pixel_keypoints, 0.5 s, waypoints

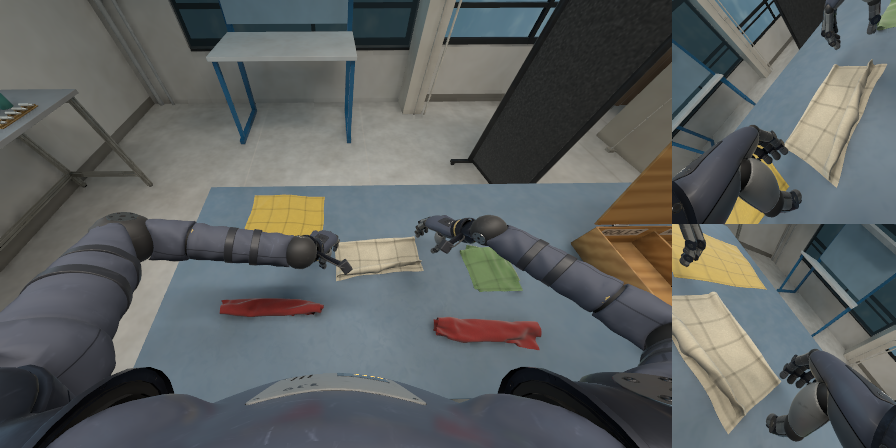R 295 57 731, 0 58 81, -45 -73 52, 53, tips 15 13 124, 21 81 125, 4 81 125, -13 81 121, -28 83 109. L -22 102 700, 0 58 81, -40 75 -53, 53, tips 15 -13 124, 21 -81 125, 4 -81 125, -13 -81 122, -28 -83 109. Base. Head 0 54. Camera 716, 0 -58 -81

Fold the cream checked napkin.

R577486534577526540557511518t500500500i500500500m500500500r500500500l500500500 L495522487485564496506542482t500500500m500500500r500500500l500500500 B500500500 E500500
